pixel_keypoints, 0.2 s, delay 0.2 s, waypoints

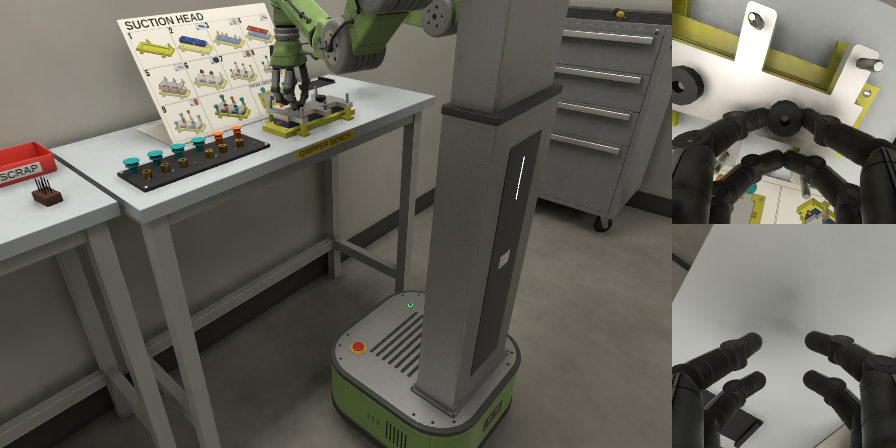R 73 -480 1406, 2 86 51, -6 51 -86, 33, tips 19 -24 147, 18 25 147, -18 24 147, -18 -24 147. L -112 -308 1190, 2 86 51, -44 47 -77, 20, tips 19 18 146, 18 -18 146, -18 -6 142, -18 6 142. Base. Camera 1258, -2 -86 -51

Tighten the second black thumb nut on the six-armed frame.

R523194500523256497523262503i500500500m500500500r500500500 L452243501452318505458315496t499479491i500530486m500515492r500485492 B500500500
